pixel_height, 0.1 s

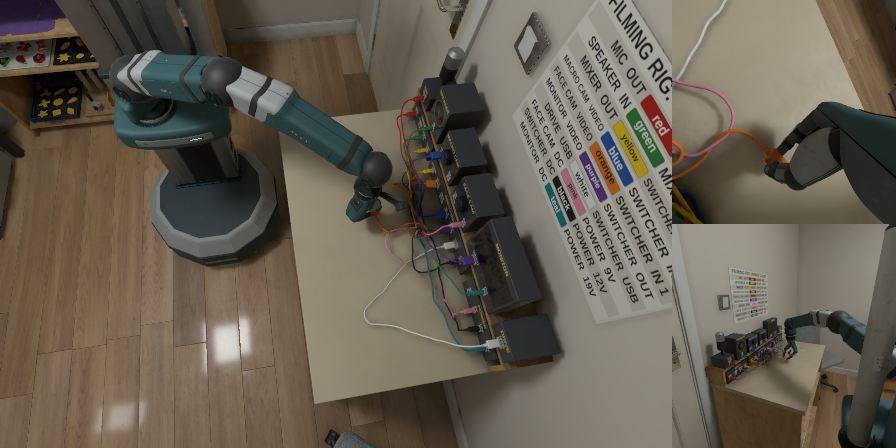R 133 950 428, 49 82 31, -73 57 -37, 6, tips 18 32 124, 15 62 126, 7 45 62. Base. Camera 996, 3 92 38, 100 -4 0

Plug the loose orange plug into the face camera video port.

R374206037500535509494t500522492i504476491m500500500 B500500500
